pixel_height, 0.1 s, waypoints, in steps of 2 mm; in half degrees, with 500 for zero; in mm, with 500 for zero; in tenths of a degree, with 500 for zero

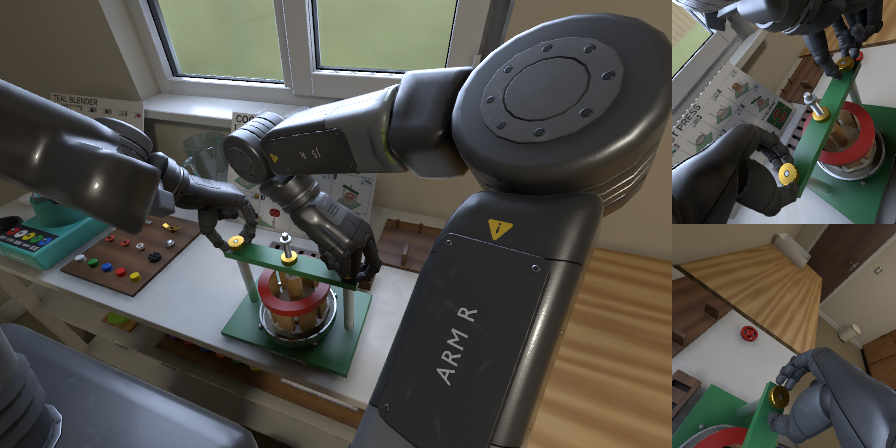R 3 363 330, 0 100 0, 92 0 -39, 35, tips 15 22 124, 24 72 125, 7 72 125, -10 41 66, -21 39 60. L -193 362 400, -1 100 1, -79 0 -62, 22, tips 15 -28 124, 24 -65 125, 5 -65 125, -10 -42 56, -22 -41 52. Base. Camera 1288, -2 64 77, 100 4 0

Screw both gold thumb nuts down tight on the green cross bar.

R345266463500416500501t500500500i500500500m500500500r500500500l500500499 L234238463499587500486t501481494i499510497m500507497r500500500l501500501 B500500500
